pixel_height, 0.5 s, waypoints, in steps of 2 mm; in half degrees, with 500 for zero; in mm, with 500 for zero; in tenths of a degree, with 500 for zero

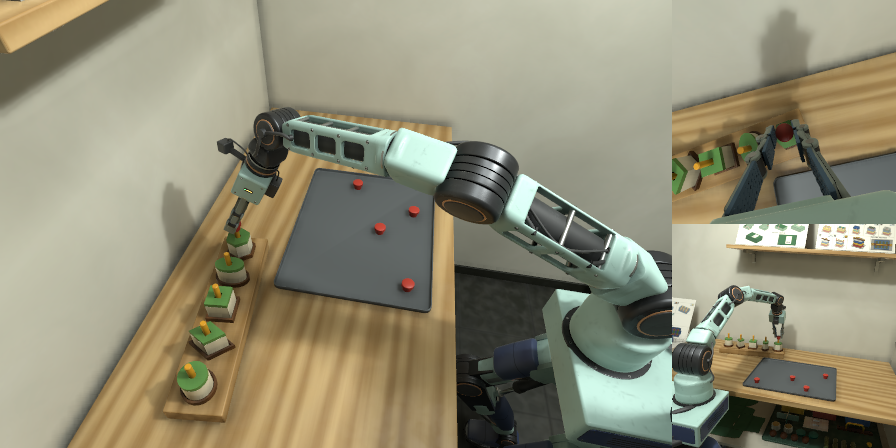R -221 639 641, -44 89 8, 18 0 98, 28. Base. Camera 1606, 1 71 70, 100 -1 0

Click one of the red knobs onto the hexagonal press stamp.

R234219481499501499516 B500500500
